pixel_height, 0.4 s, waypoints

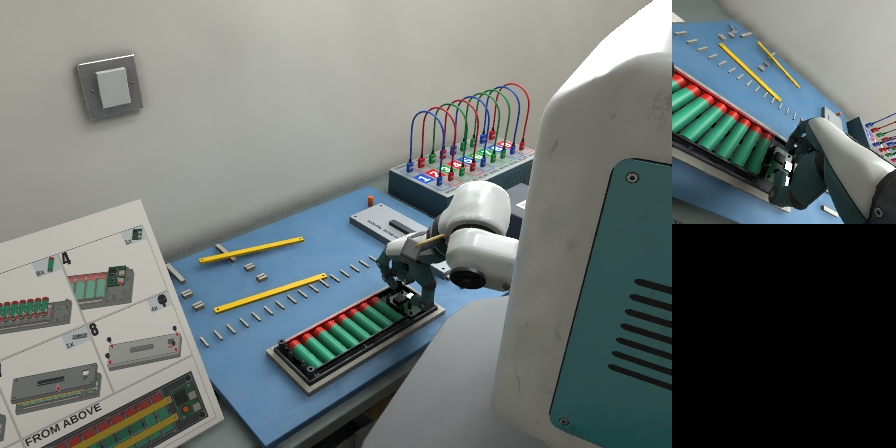R 101 559 709, -2 100 1, -60 -2 80, 21, tips 17 22 107, 17 71 108, 7 43 74, -10 41 66, -22 39 60. Base. Camera 595, -1 51 86, 100 1 0

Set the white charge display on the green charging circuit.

R371284055499486499484t501513497i502487495m500500499r500500498l500500499 B500500500
